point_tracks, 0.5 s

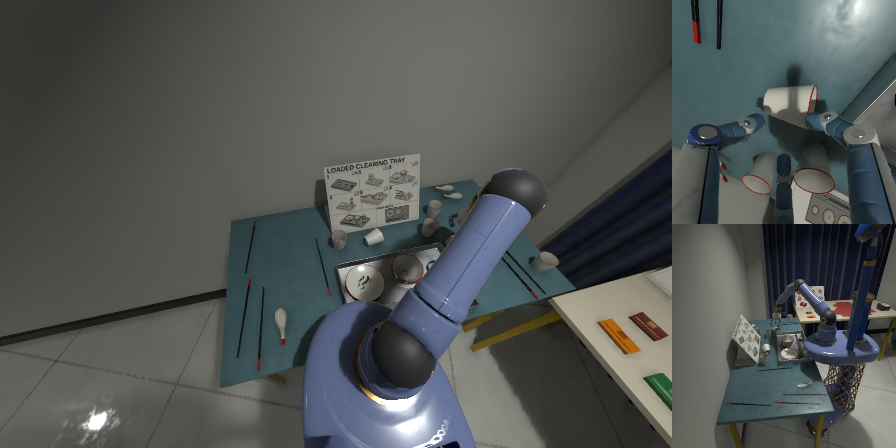R 507 28 909, 16 44 89, -98 20 7, 55, tips 0 -33 147, 30 17 147, -34 19 147. Base. Camera 1601, 0 -63 -78
0: (471.3, 216.2, 0.803)
1: (469.4, 228.1, 0.906)
2: (450.6, 231.7, 0.912)
3: (0.000, -0.033, 0.147)
4: (0.030, 0.017, 0.147)
5: (-0.034, 0.019, 0.147)
base: (0.000, 0.000, 0.000)

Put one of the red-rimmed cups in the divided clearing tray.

0: (458.2, 218.7, 0.793)
1: (457.7, 230.6, 0.893)
2: (447.5, 227.3, 0.908)
3: (0.000, -0.015, 0.143)
4: (0.010, 0.005, 0.141)
5: (-0.014, 0.008, 0.142)
